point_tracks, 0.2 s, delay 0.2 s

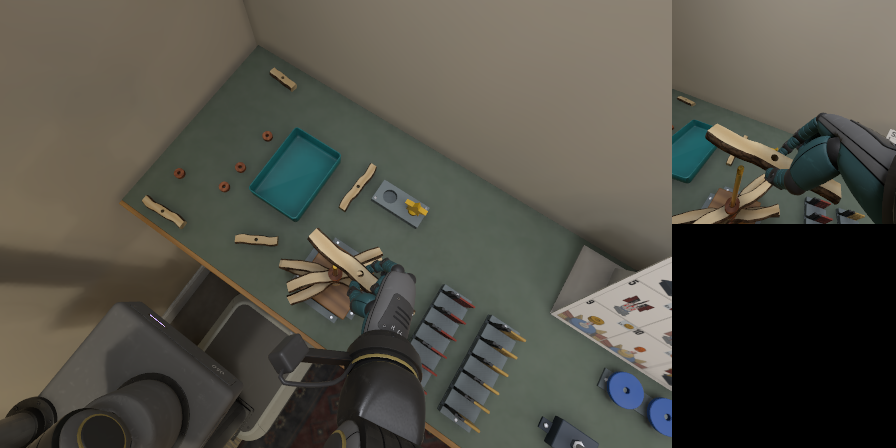R 35 67 383, -30 -8 95, 71 -69 16, 8, tips 13 25 104, 13 53 105, 6 38 53. Base. Camera 729, 0 -23 -97
0: (415.4, 311.0, 0.269)
1: (355.2, 284.6, 0.381)
2: (370.4, 268.8, 0.385)
3: (0.013, 0.025, 0.104)
4: (0.013, 0.053, 0.105)
5: (0.006, 0.038, 0.053)
base: (0.000, 0.000, 0.000)

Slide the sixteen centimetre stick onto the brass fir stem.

0: (405.0, 298.9, 0.276)
1: (350.8, 274.1, 0.388)
2: (361.7, 262.9, 0.391)
3: (0.014, 0.040, 0.099)
4: (0.015, 0.038, 0.100)
